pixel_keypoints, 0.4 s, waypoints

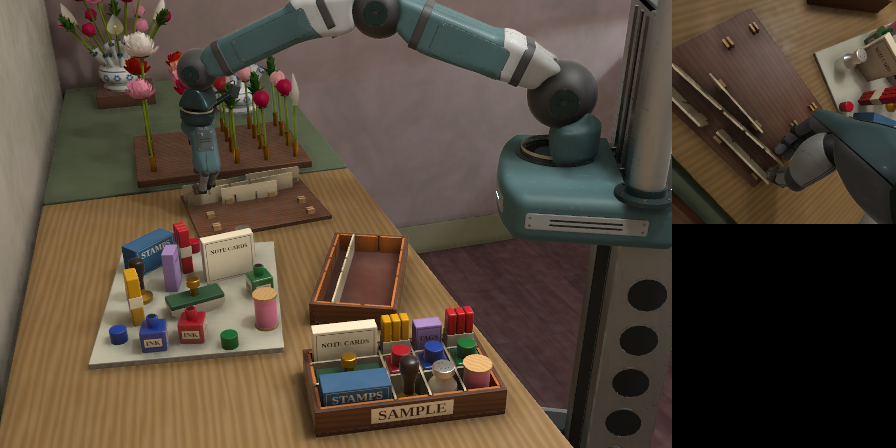R -278 -95 1500, -34 44 83, 30 89 -35, 22, tips 15 28 125, 21 65 125, 4 65 125. Base. Camera 637, -2 -90 -44

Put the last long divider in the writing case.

R374385502360417502364444502t500500500i500500500m500500500 B500500500
